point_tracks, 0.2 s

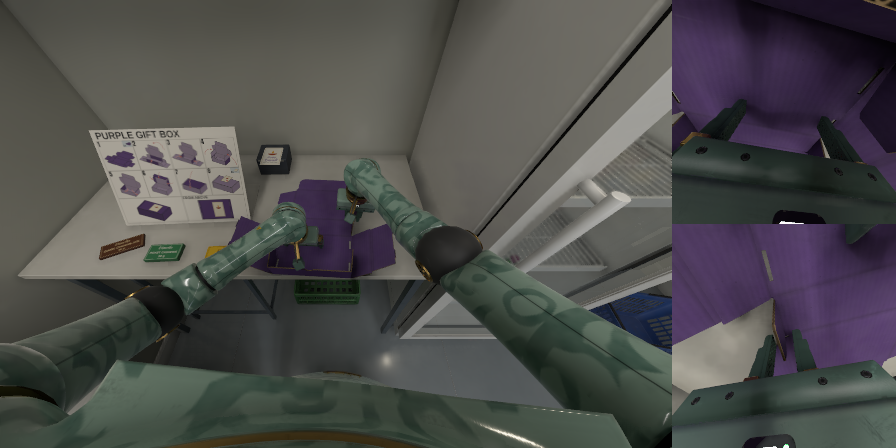R 54 -22 734, -5 47 88, -100 -9 -1, 24. L -102 62 705, 2 31 95, -100 -5 4, 100. Base. Head 5 52. Camera 1467, 0 -62 -78
0: (356.4, 194.8, 0.629)
1: (358.1, 216.8, 0.735)
2: (344.6, 215.6, 0.734)
10: (295.2, 232.2, 0.591)
11: (283.8, 241.6, 0.707)
12: (321.6, 243.7, 0.702)
base: (0.000, 0.000, 0.000)
head: (0.089, 0.901)

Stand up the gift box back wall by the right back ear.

0: (356.3, 194.6, 0.631)
1: (357.4, 216.5, 0.737)
2: (345.2, 215.5, 0.736)
10: (295.4, 234.6, 0.602)
11: (284.2, 243.7, 0.718)
12: (321.4, 246.0, 0.712)
head: (0.091, 0.901)
